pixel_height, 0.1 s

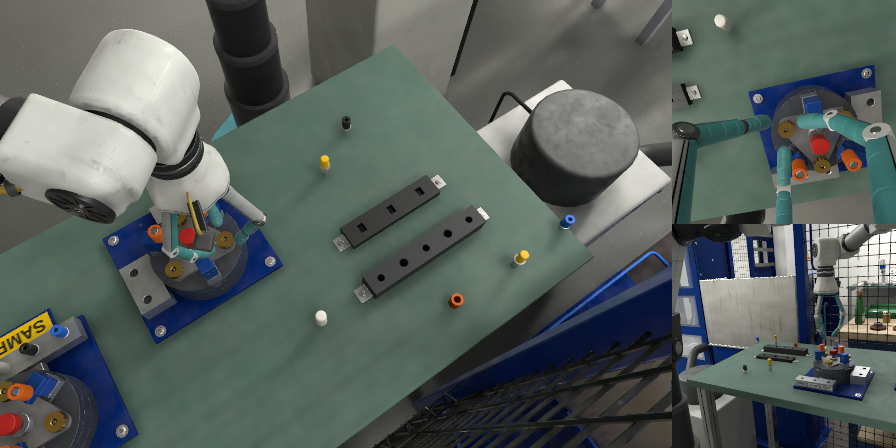R -157 594 248, 0 100 1, -99 0 15, 33, tips 0 -22 200, 20 11 200, -20 11 200. Base. Camera 742, -1 91 41, 100 1 0

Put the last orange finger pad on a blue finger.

R276247133500516501501t500501500i500500500m500500500 B500500500
